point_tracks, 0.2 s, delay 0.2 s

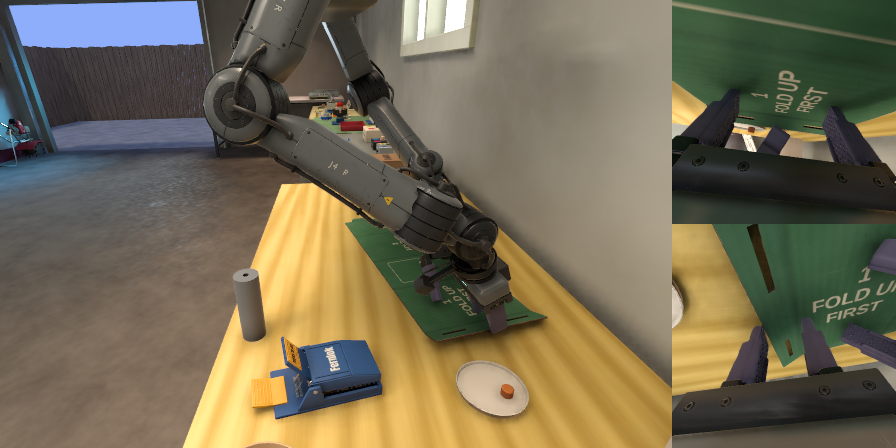R 275 163 637, 41 73 55, -25 -49 84, 39. L 252 139 724, 16 94 -31, 98 -11 18, 94. Base. Camera 447, -3 -91 -40
0: (475.6, 269.4, 0.572)
1: (498.9, 325.8, 0.612)
2: (478.6, 302.6, 0.662)
10: (443.9, 235.2, 0.761)
11: (484.1, 287.1, 0.735)
12: (432.9, 295.0, 0.714)
base: (0.000, 0.000, 0.000)

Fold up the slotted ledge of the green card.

0: (468.8, 254.9, 0.584)
1: (487.1, 306.9, 0.637)
2: (469.9, 284.8, 0.680)
10: (443.0, 239.9, 0.764)
11: (482.8, 291.9, 0.738)
12: (431.8, 299.9, 0.717)
